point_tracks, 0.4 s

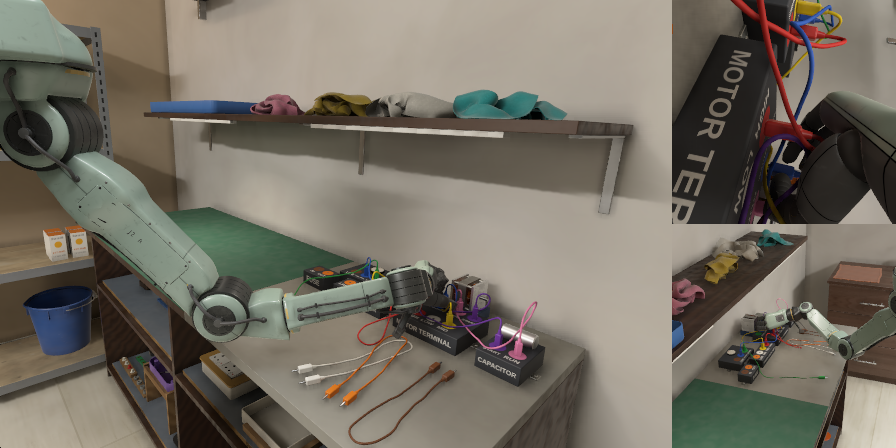R 271 178 983, 81 38 45, -31 -37 87, 6, tips 24 38 129, 24 74 130, 8 52 90, -13 49 80. Base. Camera 468, 3 -97 -25
0: (410.6, 280.9, 0.930)
1: (449.5, 299.4, 0.972)
2: (443.6, 293.7, 0.995)
3: (0.024, 0.038, 0.129)
4: (0.024, 0.074, 0.130)
5: (0.008, 0.052, 0.090)
6: (-0.013, 0.049, 0.080)
base: (0.000, 0.000, 0.000)

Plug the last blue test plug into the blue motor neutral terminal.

0: (418.3, 267.3, 0.927)
1: (450.4, 296.4, 0.968)
2: (444.9, 291.1, 0.991)
3: (0.023, 0.039, 0.128)
4: (0.023, 0.074, 0.130)
6: (-0.013, 0.048, 0.080)
